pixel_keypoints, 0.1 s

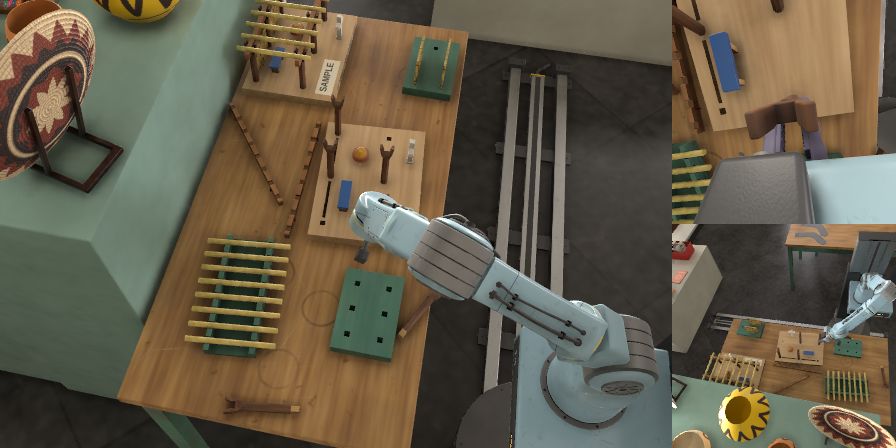R 89 -23 1415, 7 -5 100, 99 11 -7, 15. Base. Camera 1294, 0 -53 -85

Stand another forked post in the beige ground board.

R538488503534484502544485503 B500500500
